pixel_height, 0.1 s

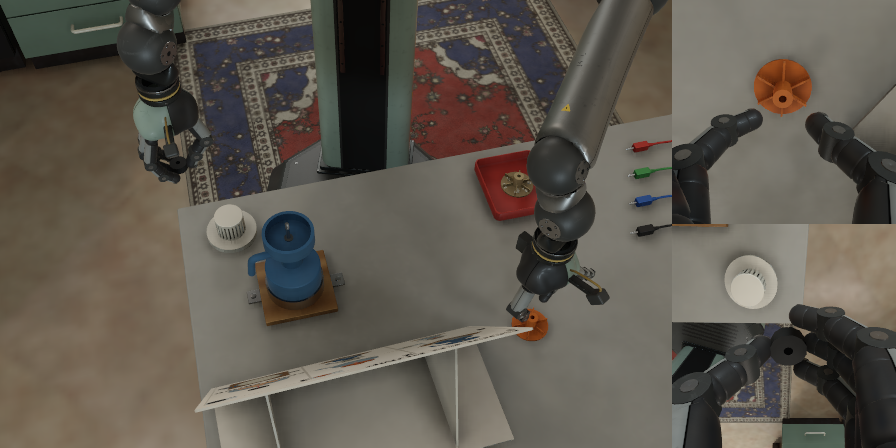R -274 924 802, -1 100 -1, -95 -1 -31, 21, tips 0 -17 145, 23 13 146, 0 22 148, -23 13 146. L 270 1069 622, 0 100 -1, -76 0 -65, 31, tips 0 25 145, 23 -101 131, 0 -24 147, -23 -101 131. Base. Camera 1135, -3 81 59, 100 3 0

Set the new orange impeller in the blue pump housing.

R179161210500500500485t500504499i500501500m500493498r500500500 L533309048500500500501t500500500i500498498m500500500r500498498 B500500500
